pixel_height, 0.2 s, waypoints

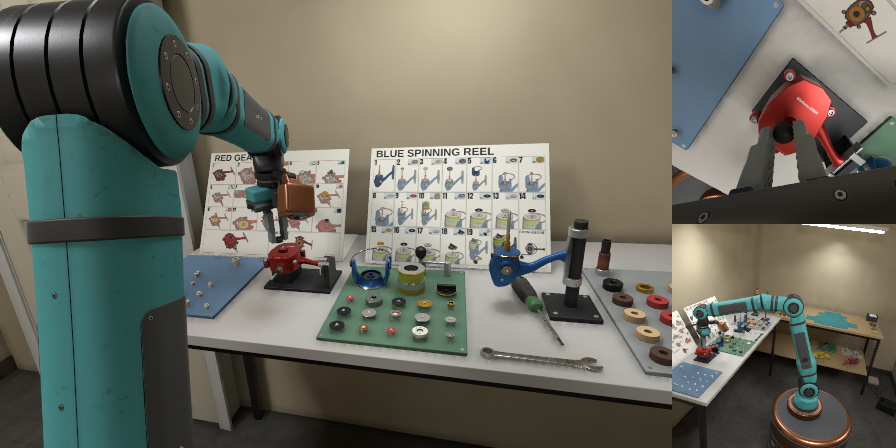R -157 322 865, -1 100 0, 81 1 58, 20. Base. Camera 430, -2 33 94, 100 7 0

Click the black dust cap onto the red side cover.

R281239099500496499480 B500500500
